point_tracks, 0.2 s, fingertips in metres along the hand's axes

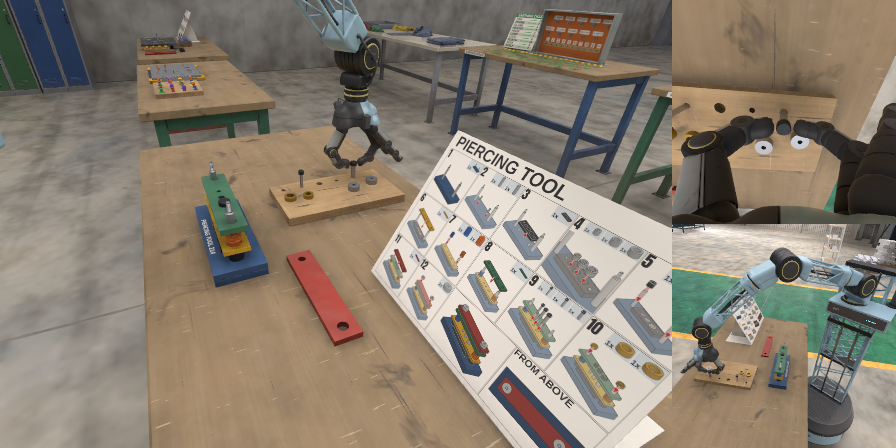R 47 -160 1020, -1 84 54, 90 -23 37, 23, tips 0 -24 158, 30 125 157, 0 22 160, -30 125 157. Base. Camera 471, 1 -84 -54
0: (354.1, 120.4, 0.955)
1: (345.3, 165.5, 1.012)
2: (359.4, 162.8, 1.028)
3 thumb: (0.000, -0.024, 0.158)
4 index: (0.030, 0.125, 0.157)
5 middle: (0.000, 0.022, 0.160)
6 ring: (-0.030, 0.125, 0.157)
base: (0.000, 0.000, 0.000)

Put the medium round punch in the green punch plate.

0: (354.1, 120.4, 0.955)
1: (346.5, 165.3, 1.013)
2: (358.3, 163.0, 1.027)
3 thumb: (0.000, -0.022, 0.158)
5 middle: (0.000, 0.017, 0.160)
6 ring: (-0.030, 0.124, 0.157)
